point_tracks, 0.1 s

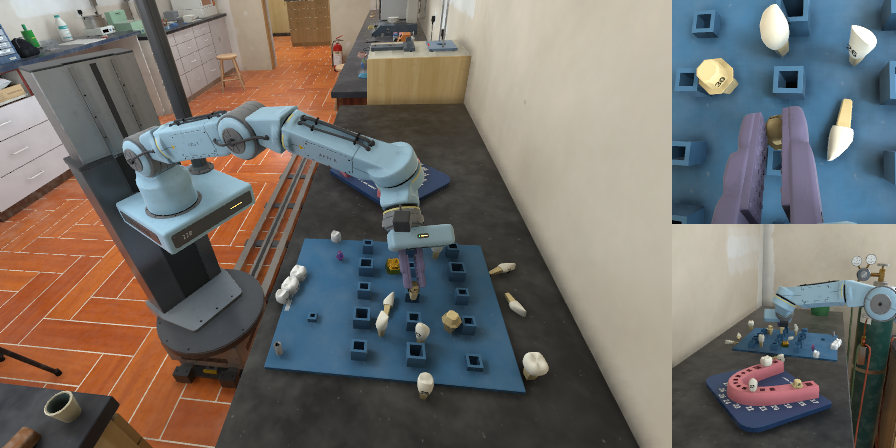R 124 94 556, 10 97 -20, -100 9 -1, 11. Camera 491, -6 -79 -61
0: (400.3, 209.6, 0.580)
1: (419.2, 279.0, 0.556)
2: (400.8, 280.8, 0.555)

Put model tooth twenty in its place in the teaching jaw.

0: (400.8, 193.6, 0.577)
1: (414.8, 263.3, 0.561)
2: (402.4, 264.3, 0.563)
